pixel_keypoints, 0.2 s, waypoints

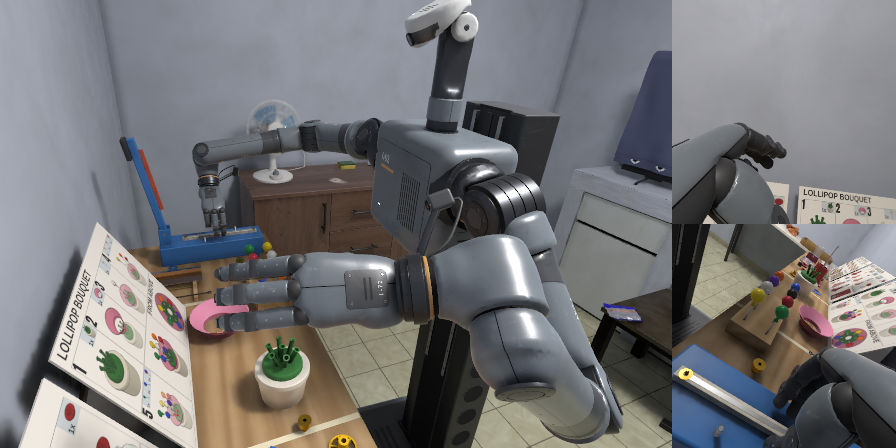R -368 16 1220, -2 90 44, 30 43 -85, 27, tips 16 25 124, 25 68 125, 6 69 125, -13 40 67. L -65 67 419, -68 21 70, 73 10 68, 96, tips 17 13 122, 29 -106 123, 6 -107 125, -18 -107 121. Base. Camera 1415, 5 -91 -42

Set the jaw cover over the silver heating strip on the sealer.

R380453499384501496384509502t500500500i500500500m500500500r500500500
